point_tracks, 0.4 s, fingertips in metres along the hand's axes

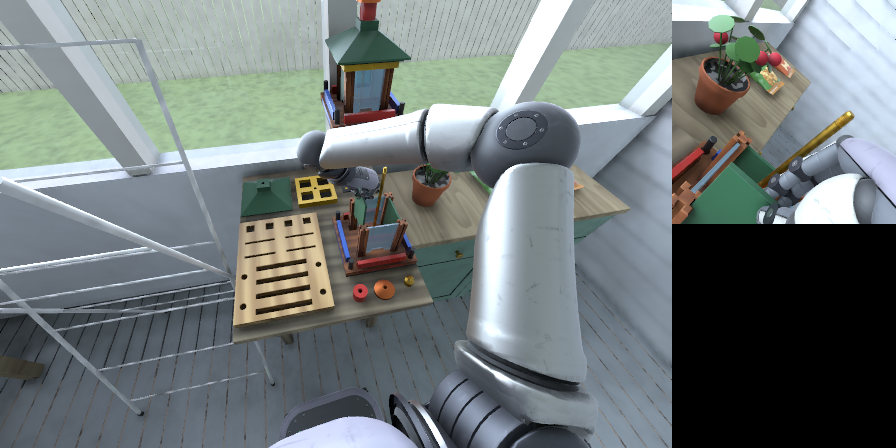R 63 -70 603, 2 48 88, 98 -16 6, 0, tips 13 33 104, 20 44 105, 6 44 105, -9 36 46. Base. Head -15 51. Camera 1440, 0 -63 -78
0: (364.8, 159.6, 0.498)
1: (356.8, 194.9, 0.602)
2: (364.8, 193.7, 0.604)
3 thumb: (0.013, 0.033, 0.104)
4 index: (0.020, 0.044, 0.105)
5 middle: (0.006, 0.044, 0.105)
6 ring: (-0.009, 0.036, 0.046)
base: (0.000, 0.000, 0.000)
head: (-0.269, 0.890)

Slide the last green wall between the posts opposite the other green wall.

0: (362.2, 185.3, 0.551)
1: (354.9, 213.8, 0.655)
2: (362.2, 212.6, 0.657)
3 thumb: (0.019, 0.068, 0.080)
4 index: (0.015, 0.025, 0.094)
5 middle: (0.004, 0.026, 0.093)
6 ring: (-0.009, 0.036, 0.047)
